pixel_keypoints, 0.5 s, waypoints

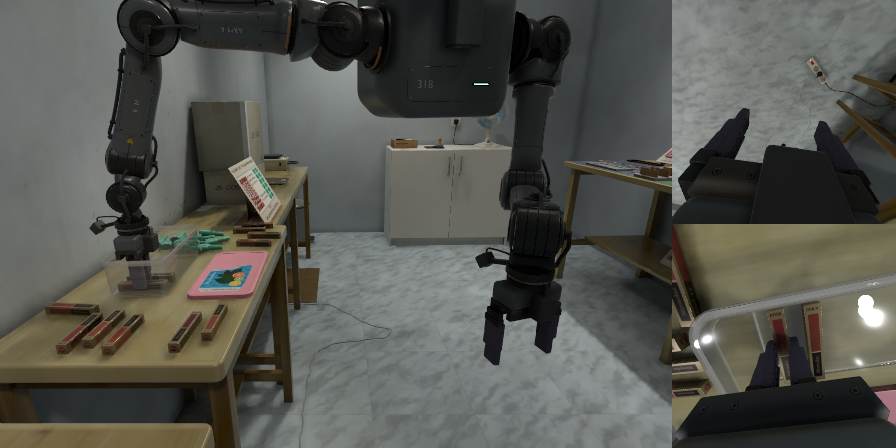R -457 135 896, 1 96 29, -5 -29 96, 18. L 309 211 644, 1 96 29, -96 10 -27, 94. Base. Camera 408, -1 -96 -29

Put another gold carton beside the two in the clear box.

R297506497301585488311571505 B500500500
